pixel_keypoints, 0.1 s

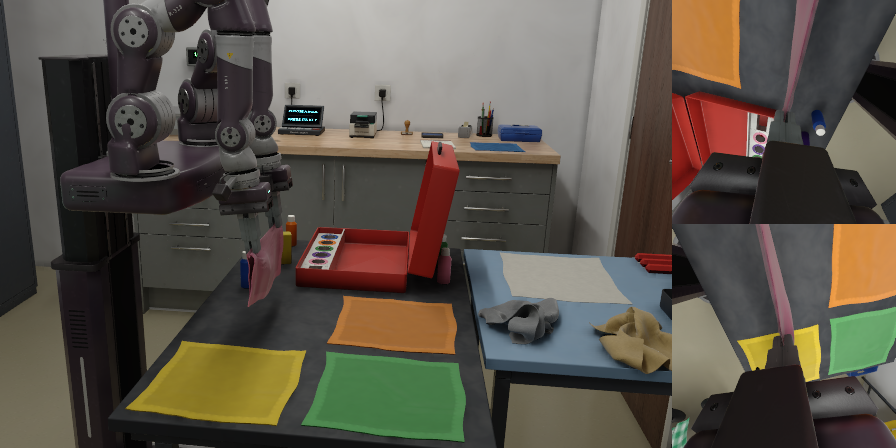R -165 44 1276, 11 96 26, 99 -7 -16, 3. L -137 -5 1448, 13 96 25, -98 9 16, 4. Base. Camera 586, 1 -96 -28

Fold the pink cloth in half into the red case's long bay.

R407444500412532499421531500 L431417500433496501445495500 B500500500
